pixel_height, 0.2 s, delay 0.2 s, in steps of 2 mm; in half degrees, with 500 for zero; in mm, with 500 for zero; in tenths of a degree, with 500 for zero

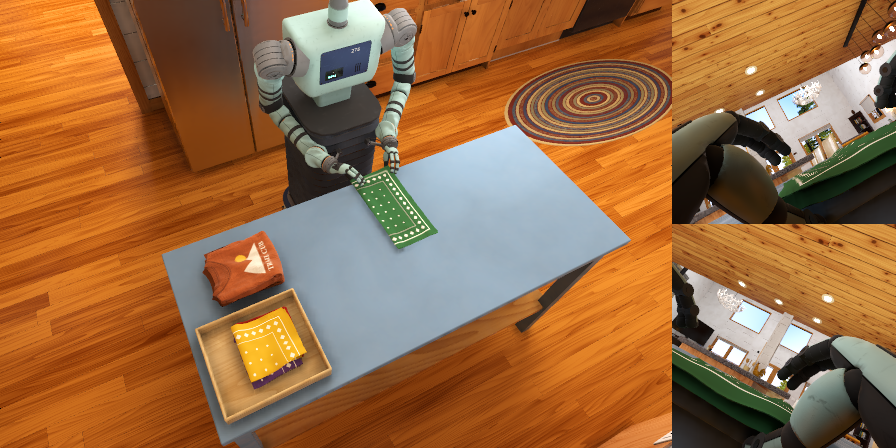R 121 1253 1042, 72 52 -47, 25 -82 -52, 56, tips 13 5 104, 18 73 105, 3 73 105. L 234 1250 1097, -7 51 -85, -25 82 51, 58, tips 13 -3 105, 18 -73 105, 4 -74 105. Base. Camera 2098, 2 82 57, 100 -3 0

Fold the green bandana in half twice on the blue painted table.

R358181424500500500498t500502500i500500500 L389170426500500500497t500496500i500500500m500500500 B500500500
